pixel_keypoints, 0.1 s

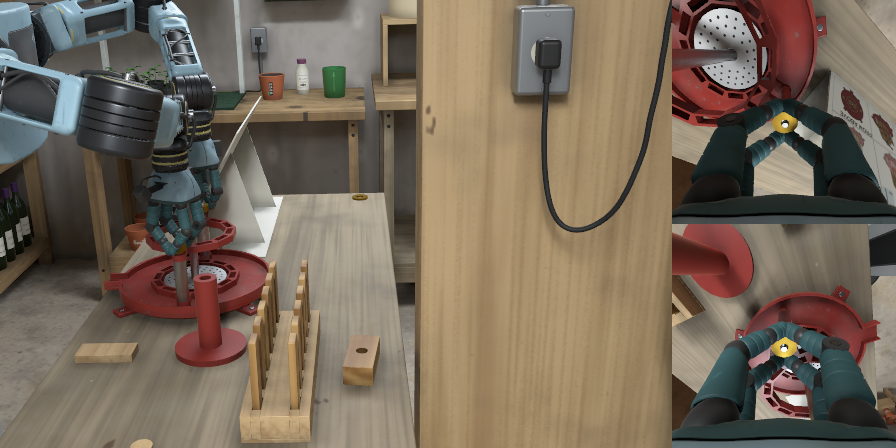R -267 34 1322, 3 94 33, -91 -11 39, 0, tips 20 -1 129, 19 5 130, -19 3 130, -19 -3 130. L -262 -37 1525, 3 94 33, -55 -26 80, 0, tips 19 5 130, 19 -6 130, -19 -3 128, -19 4 129. Base. Camera 596, -3 -94 -33

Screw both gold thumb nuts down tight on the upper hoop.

R336426500352530497334526502t499483502i500513501m500514501r500485501 L361381499362467503369473495t499513501i500489501m500485503r500514502 B500500500
